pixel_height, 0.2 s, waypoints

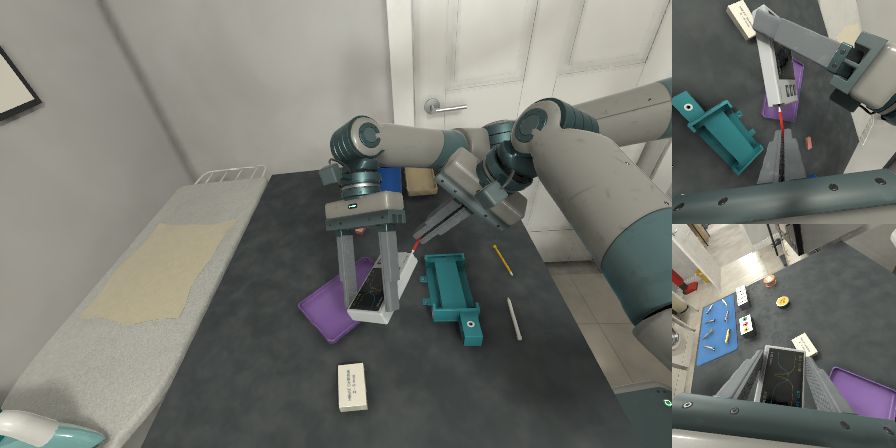R -19 421 319, -5 73 -68, -80 38 46, 70. L 91 408 447, -54 79 30, -68 -62 39, 3. Camera 563, -11 62 78, 98 18 0

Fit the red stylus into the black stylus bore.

R369300143500500500490 L421236154500500500497
